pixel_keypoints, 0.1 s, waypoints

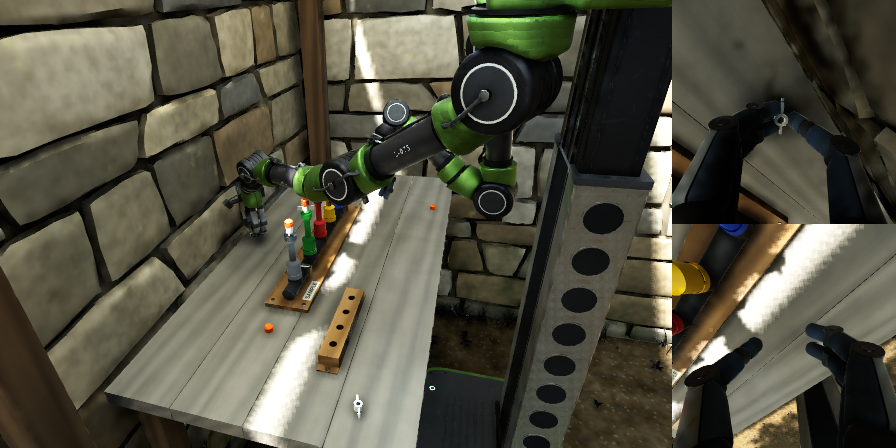R 114 -83 1253, 4 87 50, 83 -30 46, 48, tips 0 -33 145, 12 32 146, -12 32 146. L -243 17 1304, 5 87 49, -55 -39 74, 6, tips 0 12 145, 12 -11 147, -12 -11 147. Base. Camera 1476, -5 -87 -50

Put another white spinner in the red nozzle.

R538399500529460502546452498t500501500i500500500m500501500 L418437477423490475425493480t500492496i500506497m500507497 B500500500
